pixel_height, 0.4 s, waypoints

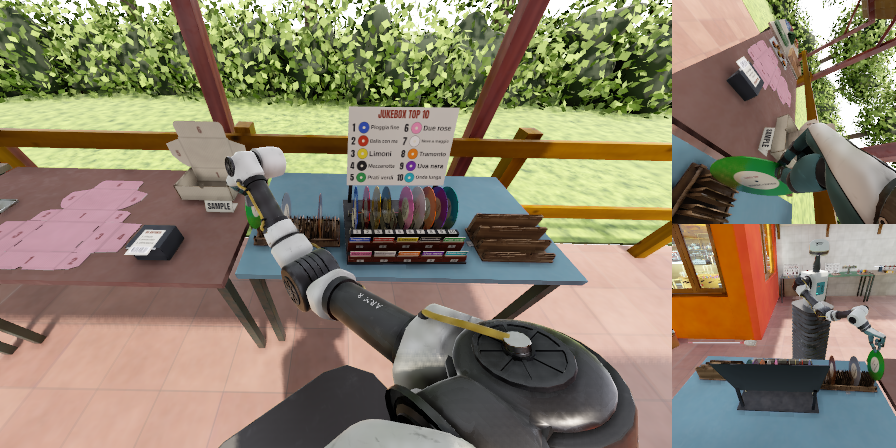R -284 452 594, -8 89 44, -98 -16 14, 0, tips 15 43 124, 17 53 126, 7 45 63, -10 42 57, -22 41 51. Base. Head -32 43. Camera 680, 1 70 71, 100 -2 0

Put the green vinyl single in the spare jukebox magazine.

R247165327500499500500t505527487i505473486m500500500r500501499l500501500 B500500500
